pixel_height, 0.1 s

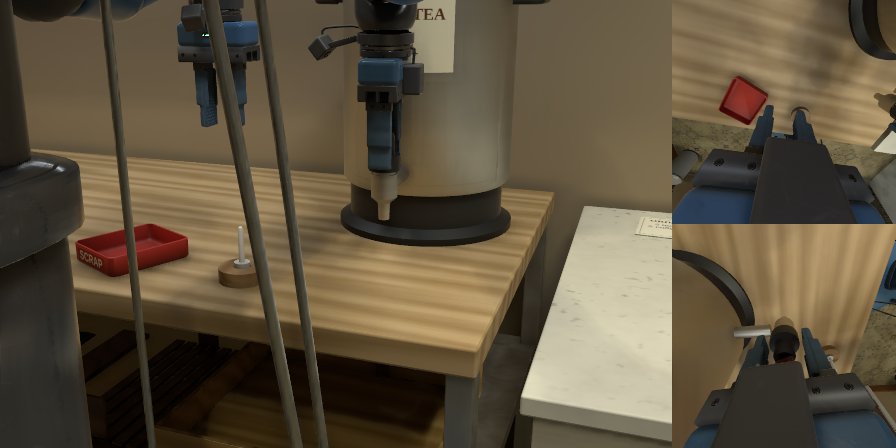R 60 212 981, 0 100 1, -26 1 -97, 49. L -152 171 1038, 0 100 0, 93 -1 -36, 30. Base. Camera 357, 0 30 96, 100 1 0

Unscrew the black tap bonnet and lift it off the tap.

R384153146500539500500 L222116185 B500500500
